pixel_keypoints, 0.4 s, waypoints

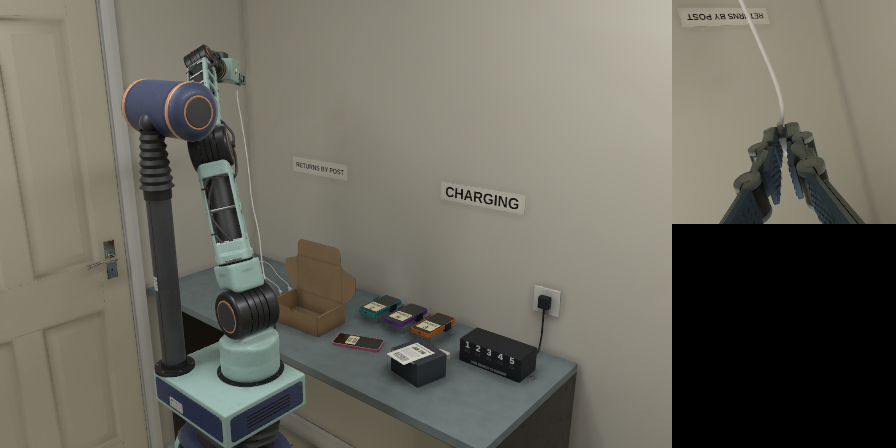R -295 -436 1860, 19 -6 98, -98 -5 19, 7. Base. Camera 938, -1 -96 -29

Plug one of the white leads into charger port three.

R384277509400284509395284508 B500500500
